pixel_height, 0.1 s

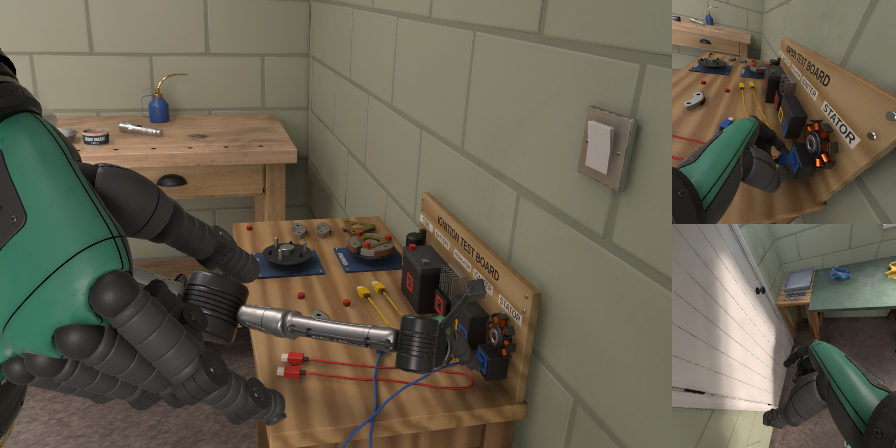R -37 154 256, 69 62 37, 23 29 -93, 50, tips 15 0 125, 15 87 125, 7 44 74, -10 40 66, -21 39 60. L 232 544 843, 71 66 25, 31 3 -95, 4, tips 11 -35 123, 15 -62 126, 6 -46 62, -10 -43 56, -22 -42 51. Base. Camera 598, 1 36 93, 100 -3 0

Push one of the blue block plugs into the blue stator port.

R246330444500500500486t500510500i500488500m500500500r500500500l500500500 L473357052500500500501t500502500i500500500m500500500r499500500l501500500
